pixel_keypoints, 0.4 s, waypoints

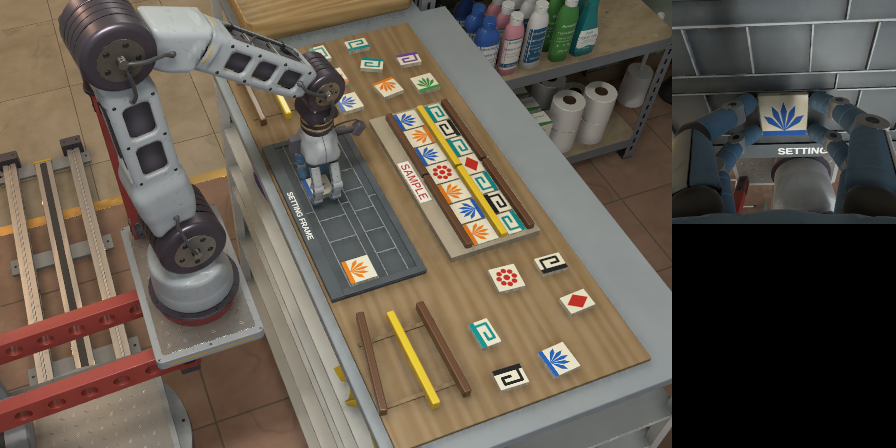R -34 -78 1538, -1 64 76, 35 72 -60, 51, tips 18 -34 146, 18 33 147, -18 34 147, -18 -33 146. Base. Camera 1165, 0 -64 -77

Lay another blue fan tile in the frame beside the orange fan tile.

R481367497474415499489456496t500500500i500502500m500501500r500499500 B500500500
